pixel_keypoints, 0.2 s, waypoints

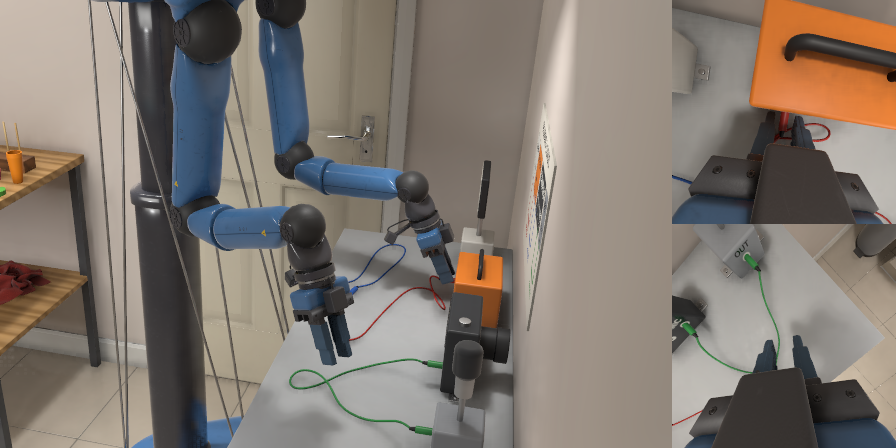R 0 219 1219, 24 96 12, -72 26 -65, 26. L 254 115 1652, 39 88 27, -22 38 -90, 26. Base. Camera 812, 4 -92 -40

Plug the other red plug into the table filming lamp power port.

R481591500 L584490494600566494604554494 B500500500
